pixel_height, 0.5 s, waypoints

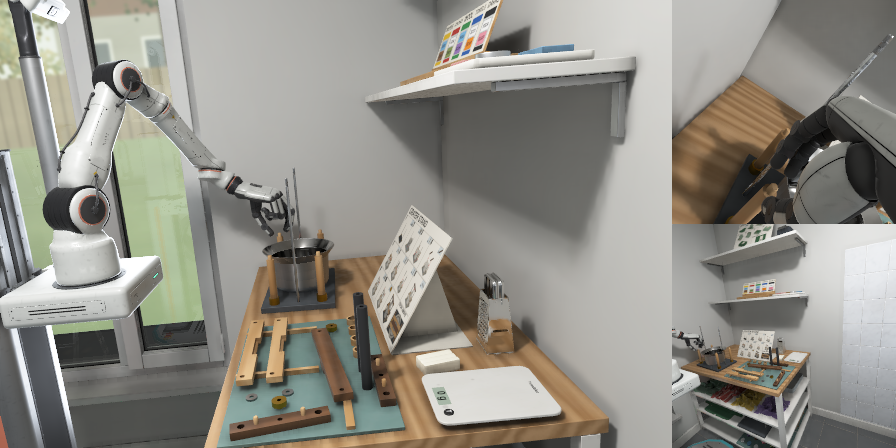R -228 369 1680, 24 97 5, 97 -24 0, 34, tips 21 38 177, 34 94 178, 9 94 177, -14 57 94, -30 55 84. Base. Camera 554, -2 21 98, 100 8 0

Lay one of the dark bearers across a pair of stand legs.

R274229192500512502509t500497500i500504500m500504501r500500500l500500500 B500500500
